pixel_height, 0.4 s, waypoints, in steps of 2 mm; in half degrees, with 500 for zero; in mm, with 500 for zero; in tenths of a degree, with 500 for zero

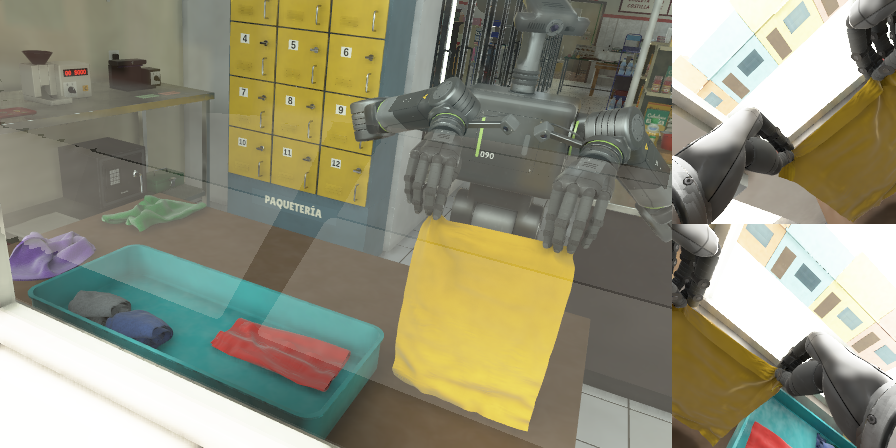R 188 295 814, -11 94 -32, -30 -34 -89, 0, tips 19 47 122, 19 58 126, 5 47 122, -13 47 122, -27 49 109. L 350 296 729, -20 94 -28, 56 34 75, 0, tips 15 -37 124, 21 -50 125, 5 -47 126, -12 -47 122, -28 -49 110. Base. Camera 1463, 3 38 92, 100 -9 0

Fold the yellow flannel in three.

R432205590496500501500t501526485i501476490m500497498r500500500l500500500 L553236589497500503500t505464481i498521490m499510494r500499500l500499500 B500500500
